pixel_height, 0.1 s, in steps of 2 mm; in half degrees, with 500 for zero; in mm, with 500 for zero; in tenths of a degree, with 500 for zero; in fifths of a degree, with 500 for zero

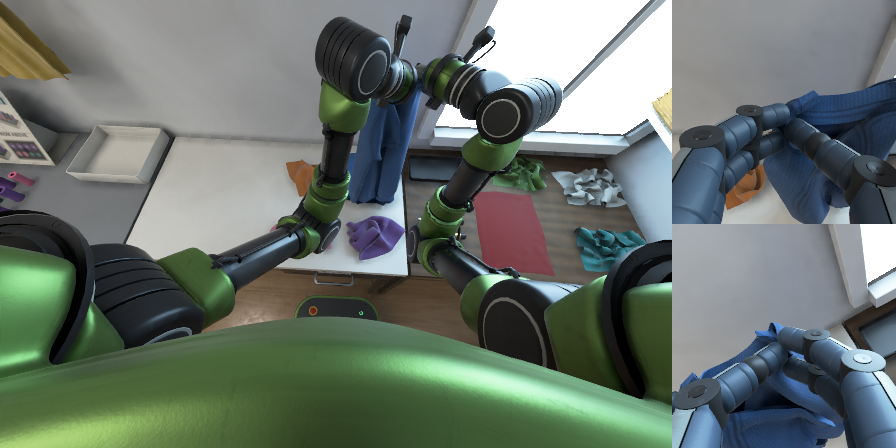R 199 319 477, 4 56 83, 87 39 -30, 0, tips 0 -6 145, 12 4 147, -12 5 145. L 98 320 482, 4 56 83, 96 22 -19, 0, tips 0 9 145, 12 -5 147, -12 -6 146. Base. Head 3 66. Camera 1600, 0 91 41, 100 0 0

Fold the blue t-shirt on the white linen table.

R424080635500500500500t500525485i500478488m500483491 L378079635500500500501t500474485i500522489m500520490 B500500500
